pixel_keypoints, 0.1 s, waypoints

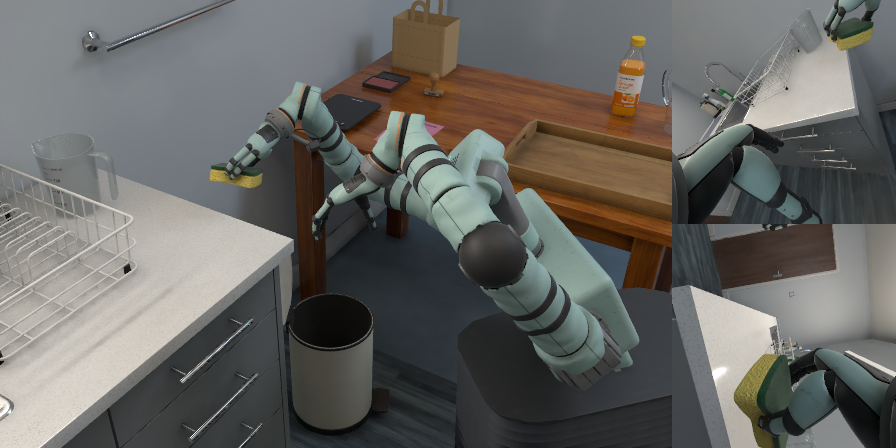R -199 -106 1528, -64 69 33, -30 17 -94, 43, tips 13 11 104, 17 66 105, 4 66 105. L 17 9 1319, 1 84 55, 98 -12 17, 81, tips 13 10 103, 18 -89 104, 3 -90 105. Camera 1747, -1 -84 -54

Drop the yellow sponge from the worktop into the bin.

R454367548424427541413428552t500504500i501497500m500497500 L508417500536501500481511500
